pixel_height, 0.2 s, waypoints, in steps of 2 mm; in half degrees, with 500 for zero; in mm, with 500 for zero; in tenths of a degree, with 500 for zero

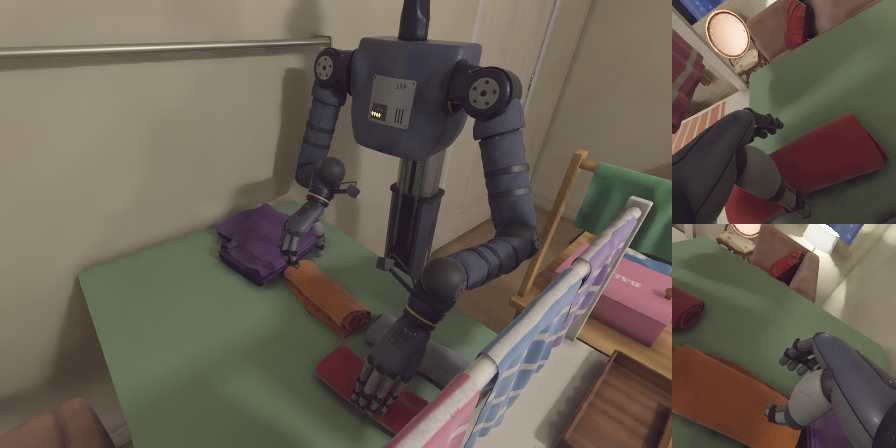R -57 529 694, 8 98 -16, -77 -4 -64, 54, tips 15 12 124, 21 81 125, 4 81 125, -13 82 122, -28 84 109. L 92 572 398, -11 99 9, 64 0 77, 96, tips 15 12 123, 21 -106 124, 4 -106 125, -13 -107 122, -28 -101 104. Base. Camera 1441, 1 53 85, 100 -3 0

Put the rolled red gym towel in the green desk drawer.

R306257456500500498500t500500500i500501500m500500500r500500500l500500500 L374389414500500500499t500500500i500500500m500500500r500500500l499497498 B500500500
